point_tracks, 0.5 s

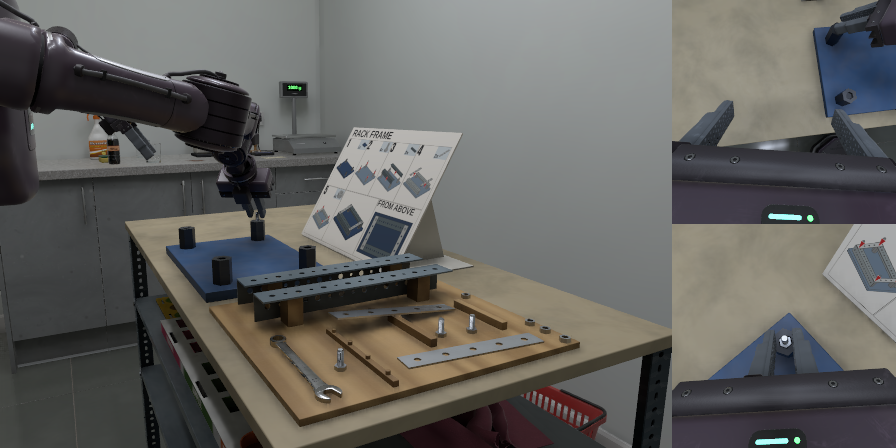R -181 -29 1244, 12 61 78, 99 2 -17, 18. L -434 -168 1271, 56 77 32, 27 19 -94, 110. Base. Camera 309, -1 -98 -20
0: (241.7, 174.3, 1.150)
1: (247.2, 210.2, 1.247)
2: (263.1, 210.5, 1.241)
10: (112.0, 107.4, 1.233)
11: (146.1, 152.7, 1.210)
12: (148.9, 148.8, 1.332)
base: (0.000, 0.000, 0.000)

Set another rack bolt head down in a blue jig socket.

0: (242.4, 169.3, 1.144)
1: (246.8, 205.8, 1.242)
2: (264.7, 206.1, 1.234)
10: (112.1, 107.5, 1.233)
11: (146.2, 152.8, 1.210)
12: (148.9, 148.9, 1.332)
